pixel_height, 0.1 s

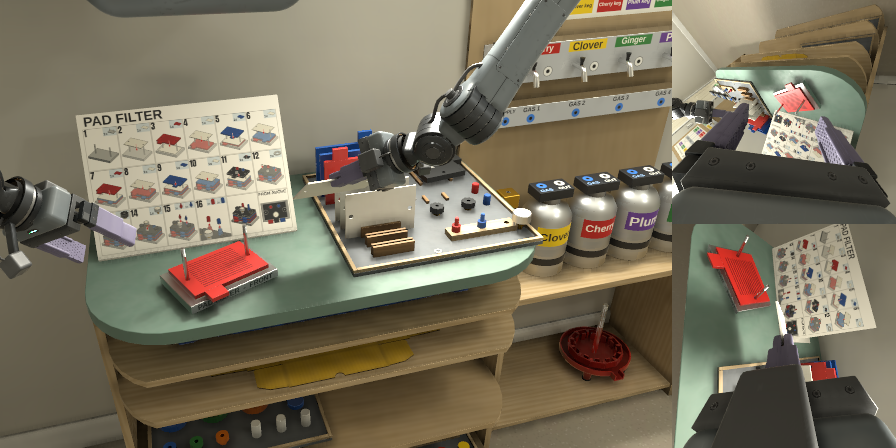R -2 531 1055, -78 52 35, -22 -75 62, 2. L -347 491 779, 49 73 47, -87 43 24, 94. Base. Camera 735, -1 51 86, 100 1 0

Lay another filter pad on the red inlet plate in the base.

R314189191515494508498 L100243244500500500500 B500500500
